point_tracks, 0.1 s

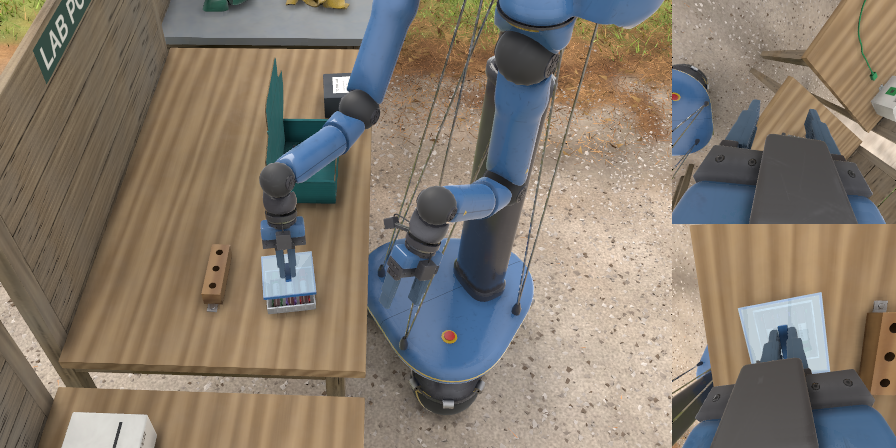R -110 105 1595, 7 89 45, -99 10 -5, 13. L 133 153 1446, -27 84 47, -83 4 -55, 66. Base. Camera 1346, -2 -67 -75
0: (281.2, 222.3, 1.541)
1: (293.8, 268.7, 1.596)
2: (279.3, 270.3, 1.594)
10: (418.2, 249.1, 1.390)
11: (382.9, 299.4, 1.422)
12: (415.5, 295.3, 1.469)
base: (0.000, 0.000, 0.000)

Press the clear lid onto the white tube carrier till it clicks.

0: (281.8, 229.8, 1.559)
1: (293.2, 275.7, 1.613)
2: (281.1, 277.0, 1.612)
10: (418.2, 249.0, 1.390)
11: (382.8, 299.3, 1.422)
12: (415.5, 295.3, 1.469)
base: (0.000, 0.000, 0.001)
